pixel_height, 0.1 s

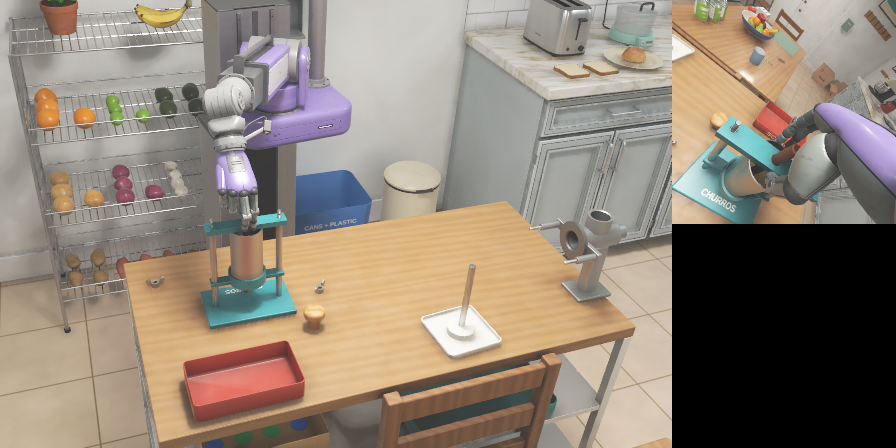R -145 805 1231, 0 100 0, 32 0 -95, 41, tips 15 19 122, 24 76 123, 6 76 123, -9 32 78, -18 32 70. Base. Camera 1039, 3 55 83, 100 -5 0

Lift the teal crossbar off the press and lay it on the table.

R245219226500500500500i500500500m500499500r500499499l500501500
